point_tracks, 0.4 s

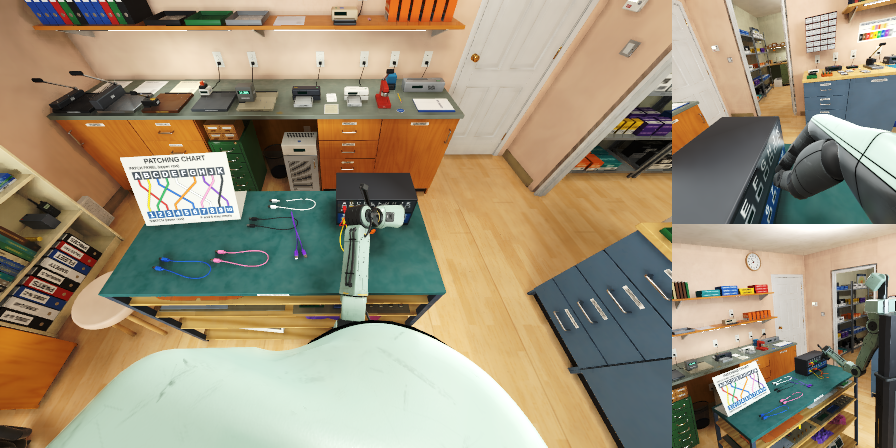R 209 -51 906, 7 -8 99, 100 7 -6, 0, tips 19 48 149, 22 62 150, 8 52 86, -13 48 76. Base. Head 30 52. Camera 1676, 0 -62 -79
0: (392.2, 211.3, 0.786)
1: (384.2, 210.2, 0.906)
2: (389.1, 210.6, 0.905)
3: (0.019, 0.048, 0.149)
4: (0.022, 0.062, 0.150)
5: (0.008, 0.052, 0.086)
6: (-0.013, 0.048, 0.076)
base: (0.000, 0.000, 0.000)
head: (0.523, 0.907)

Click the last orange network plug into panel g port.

0: (392.3, 211.7, 0.785)
1: (384.2, 210.6, 0.905)
2: (389.3, 210.9, 0.904)
3: (0.019, 0.050, 0.148)
4: (0.023, 0.061, 0.150)
5: (0.008, 0.052, 0.082)
6: (-0.013, 0.049, 0.073)
head: (0.522, 0.907)
